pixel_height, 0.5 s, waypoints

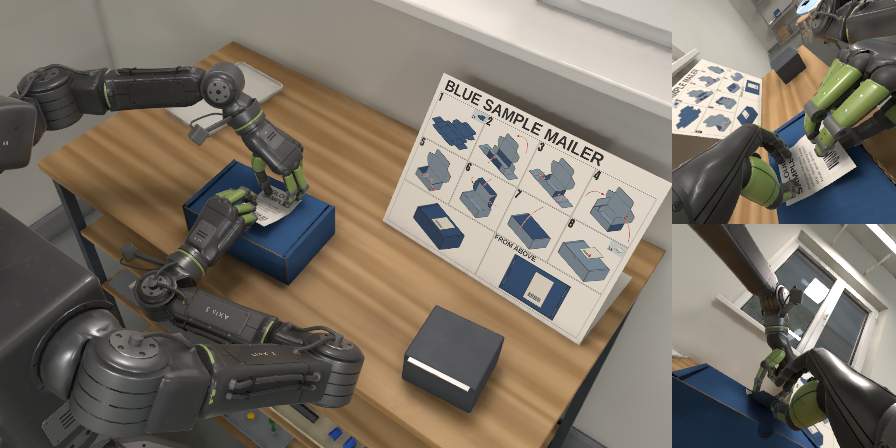R -160 887 857, 51 48 71, 29 -88 38, 19, tips 15 29 124, 23 63 126, 6 63 125, -10 40 66, -21 39 59. L -107 910 920, 1 100 1, -87 0 49, 30, tips 15 -25 124, 24 -70 125, 6 -70 125, -10 -40 66, -21 -39 59. Base. Camera 999, 0 73 68, 100 0 0

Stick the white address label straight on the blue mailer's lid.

R241214109500500500499t501499500i500500500m500500500r500500500l500500500 L278195084500500500501t501500500i500500500m500499500r500500500l500500499 B500500500
